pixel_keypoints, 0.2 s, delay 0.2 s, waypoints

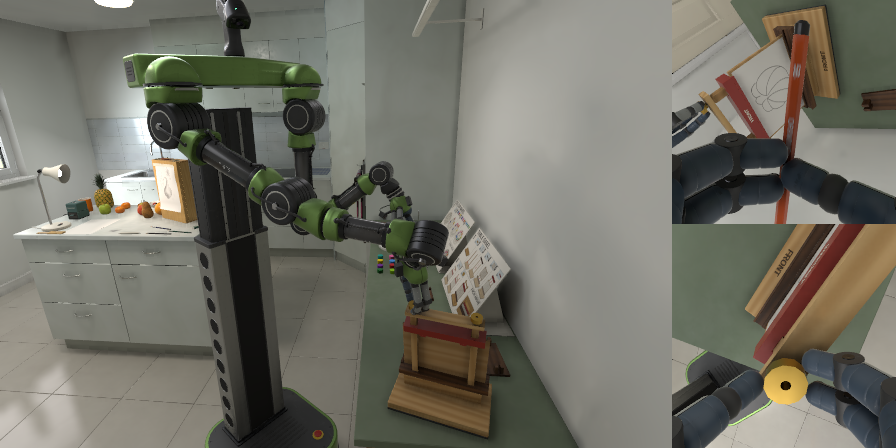R 197 199 936, 12 86 50, 28 45 -85, 25, tips 0 -22 145, 12 20 146, -12 21 146. L 234 40 1200, 14 88 -46, 70 25 67, 0, tips 0 7 128, 12 -7 130, -12 -7 130. Base. Camera 1618, -3 -95 -32

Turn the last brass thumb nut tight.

R575559501574611492577621510t500514495i500488497m500489497 L563470500572518500569516500t500492498i500518482m500518482 B500500500
